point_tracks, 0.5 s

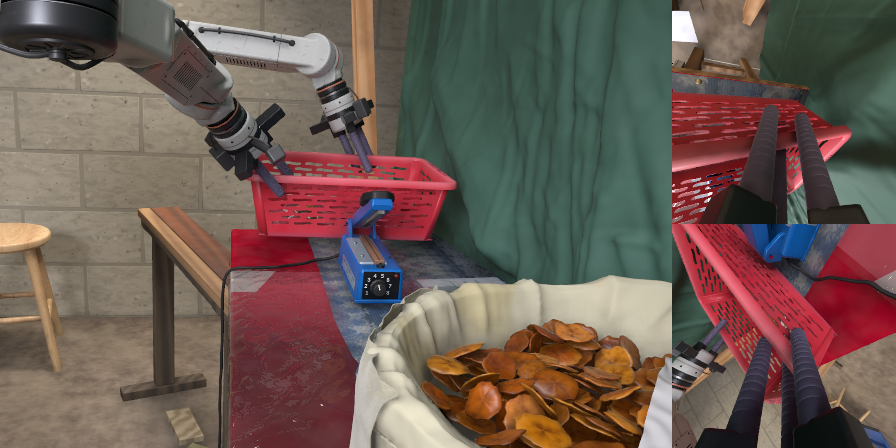R -100 -74 1186, 43 54 72, 7 78 -63, 27. L 63 -120 1436, 41 89 20, 71 -45 54, 25. Camera 1113, 6 -97 -25
0: (241.2, 137.1, 1.099)
1: (277.4, 171.0, 1.200)
2: (277.9, 190.9, 1.171)
10: (342.0, 113.7, 1.411)
11: (372.2, 161.9, 1.448)
12: (357.7, 170.5, 1.424)

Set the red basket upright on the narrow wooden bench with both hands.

0: (234.1, 135.2, 1.109)
1: (269.4, 168.8, 1.211)
2: (270.5, 186.8, 1.184)
10: (330.9, 112.4, 1.426)
11: (360.1, 160.3, 1.465)
12: (347.4, 168.1, 1.443)
